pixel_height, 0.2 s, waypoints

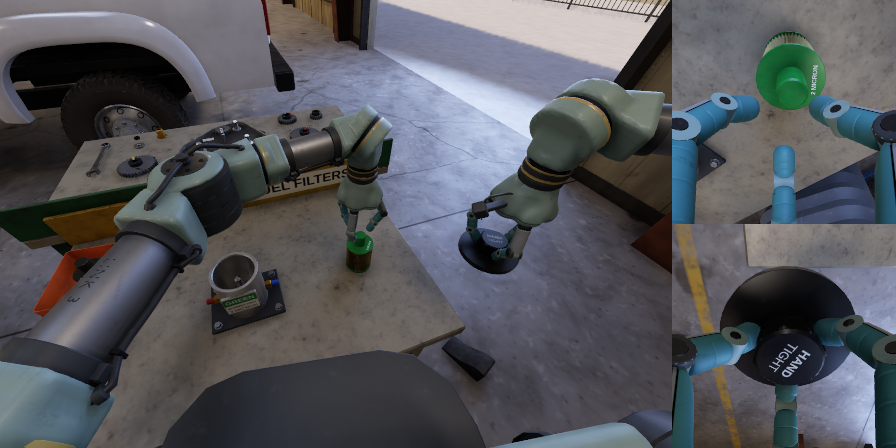R 299 386 320, 0 100 1, 18 -1 98, 40, tips 0 -26 145, 27 16 146, -22 15 145. L 50 459 428, 0 100 0, 99 0 17, 42, tips 0 29 147, 25 -14 147, -25 -14 146. Base. Camera 611, 0 72 69, 100 0 0

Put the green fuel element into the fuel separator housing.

R494242225500500500485t502523489i456478467m536491479 L360235113500500500501i501499500m499499500 B500500500
